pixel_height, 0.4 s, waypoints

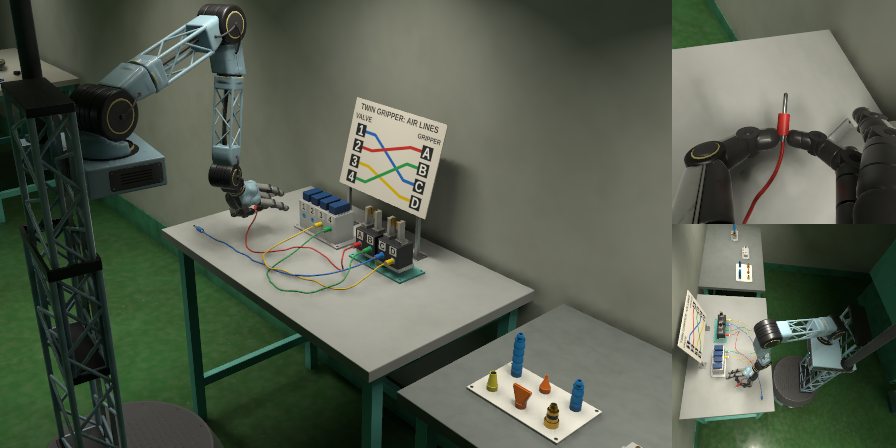R -277 1047 2439, 26 71 65, 92 -38 4, 8, tips 0 -18 159, 30 97 175, 0 13 161, -30 99 174. Base. Camera 1116, 0 41 91, 100 0 0

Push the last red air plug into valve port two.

R267213069498533488492t500512493i500498502m500481488r500496502 B500500500
